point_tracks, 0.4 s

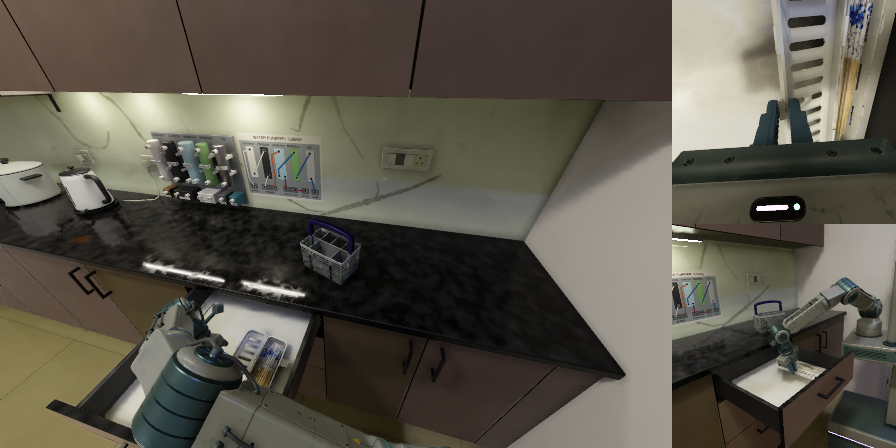R -333 420 665, 33 84 43, 91 -17 -38, 12. Base. Camera 1469, 0 -84 -54
0: (198.8, 339.4, 0.614)
1: (219.0, 364.1, 0.671)
2: (226.7, 364.8, 0.659)
base: (0.000, 0.000, 0.000)

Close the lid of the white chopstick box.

0: (214.6, 335.2, 0.574)
1: (224.3, 359.0, 0.640)
2: (234.6, 361.6, 0.631)
